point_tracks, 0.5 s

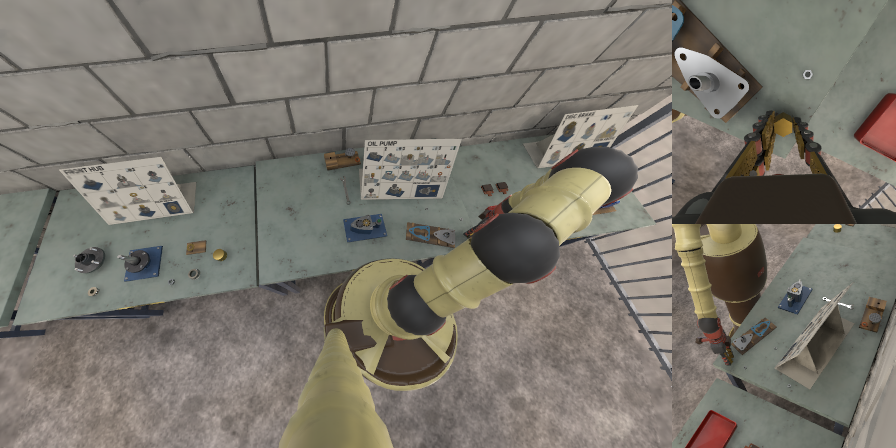R 640 42 1054, 0 38 92, 77 -59 24, 28. Base. Camera 1027, 0 -38 -93
0: (487.1, 222.1, 0.943)
1: (467.8, 235.0, 1.048)
2: (474.2, 228.8, 1.059)
base: (0.000, 0.000, 0.000)

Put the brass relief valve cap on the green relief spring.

0: (489.3, 218.3, 0.911)
1: (470.2, 231.7, 1.016)
2: (474.8, 226.1, 1.027)
